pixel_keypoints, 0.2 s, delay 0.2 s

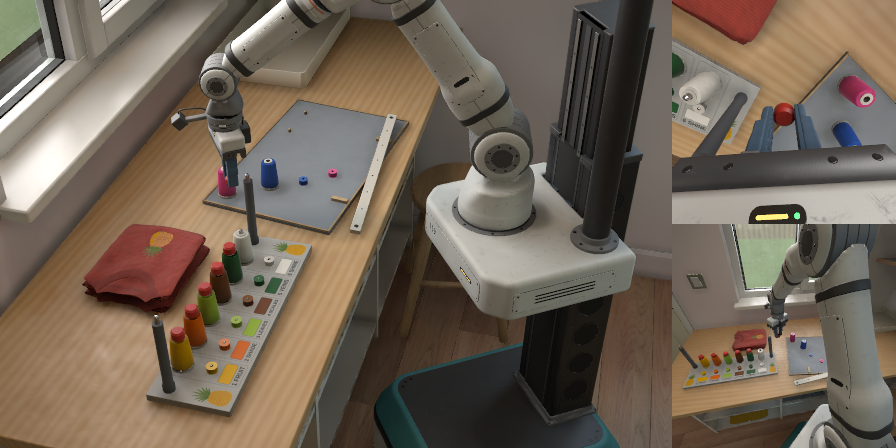R -210 -95 1885, 2 79 61, -34 -56 75, 22. Base. Camera 1176, -2 -80 -60

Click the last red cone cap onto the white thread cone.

R388392459397478461390463459 B500500500
